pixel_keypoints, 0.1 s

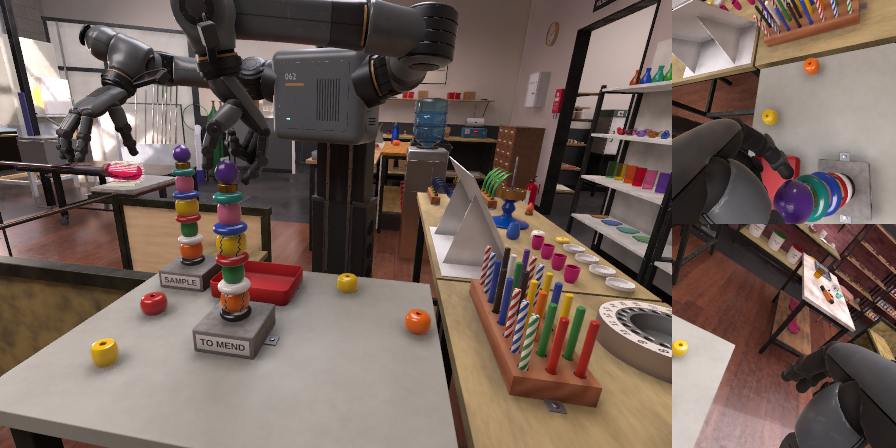R -475 -148 718, -3 95 31, -43 27 -86, 96, tips 17 -13 122, 29 106 123, 6 107 125, -18 107 121. L -171 -89 553, -41 90 14, -77 -25 -58, 28, tips 16 -16 124, 26 -77 125, 6 -44 75, -13 -40 67. Camera 401, 3 -95 -31

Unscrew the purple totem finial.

R260300500 L420308500380408503404422497t500495500i499504500m500500500r500500499
